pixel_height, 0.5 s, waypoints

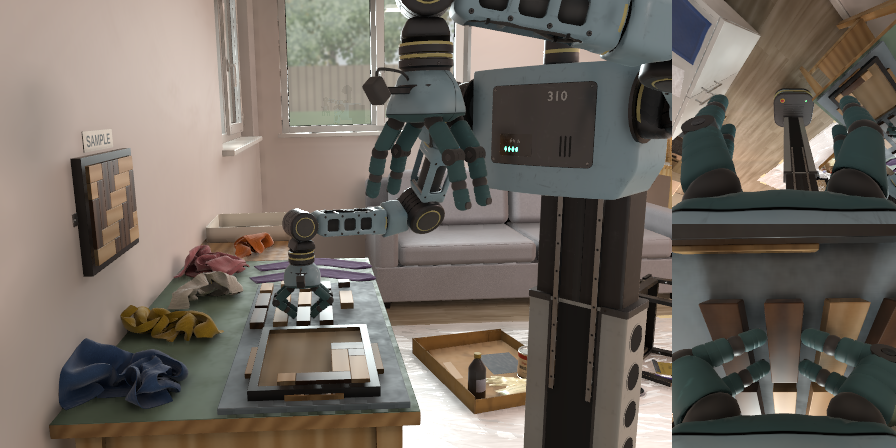R -85 475 1269, 1 100 0, -100 1 -3, 29, tips 19 -23 109, 19 23 109, -19 23 109, -19 -22 110. L 100 95 661, 0 100 0, -66 0 75, 112, tips 19 66 131, 19 -66 131, -19 -66 131, -19 66 131. Camera 491, 0 20 98, 100 2 0

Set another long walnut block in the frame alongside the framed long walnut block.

R303318015500500500490t500504499i500496499m500495498r500505498 L424189396500500500500
